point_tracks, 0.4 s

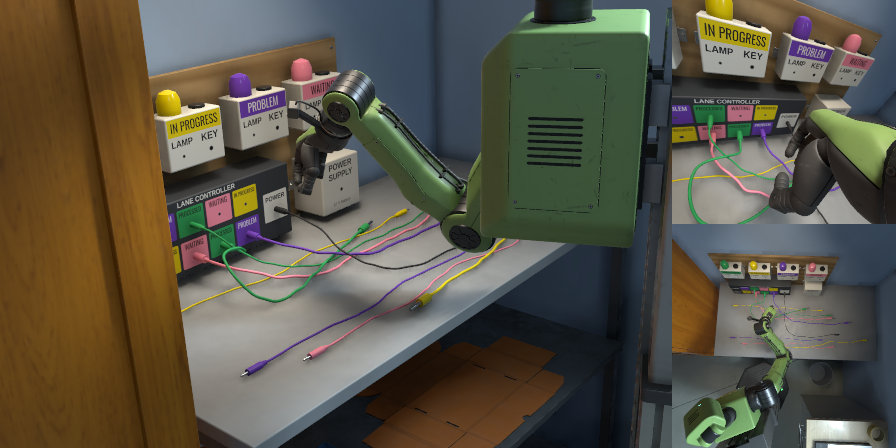R -63 -57 1425, -24 92 31, -20 -36 91, 13, tips 17 27 106, 17 67 108, 6 43 74, -10 40 66. Base. Camera 1455, -6 -93 -36
0: (315.1, 124.2, 1.388)
1: (300.3, 193.3, 1.410)
2: (297.2, 187.2, 1.440)
3: (0.017, 0.027, 0.106)
4: (0.017, 0.067, 0.108)
5: (0.006, 0.043, 0.074)
6: (-0.010, 0.040, 0.066)
base: (0.000, 0.000, 0.000)

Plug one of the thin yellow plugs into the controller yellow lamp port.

0: (275.8, 147.6, 1.382)
1: (264.1, 218.3, 1.392)
2: (258.0, 213.0, 1.421)
5: (0.006, 0.043, 0.075)
